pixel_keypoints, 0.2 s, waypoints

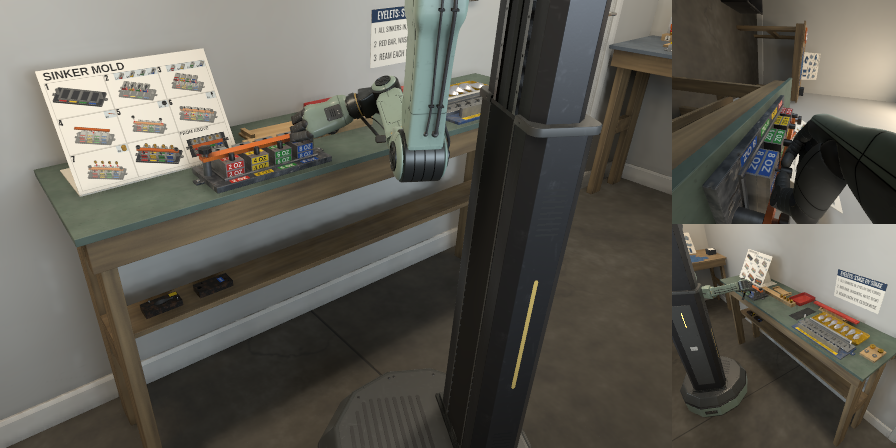R -97 -228 1405, -61 18 77, -73 26 -63, 2, tips 23 39 129, 24 67 131, 8 53 82, -13 50 73. Base. Camera 1420, -1 -87 -49

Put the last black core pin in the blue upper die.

R489351502465373500460374504t501503499i501497498m500500500r500500500 B500500500
